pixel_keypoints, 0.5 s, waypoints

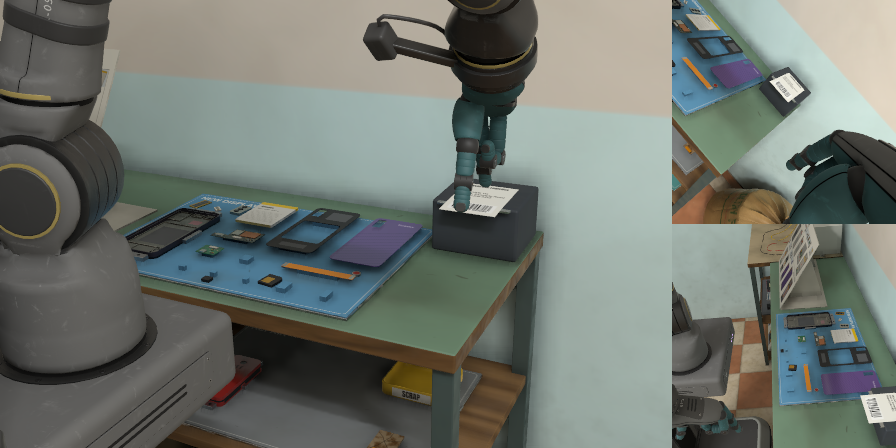R 120 -32 711, -6 96 29, 37 -25 90, 60, tips 13 -10 103, 13 88 104, 5 37 63. Base. Camera 1278, -3 -93 -36

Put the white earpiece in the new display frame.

R550282954553423936544416904t500500500i500501500m500500500 B500500500
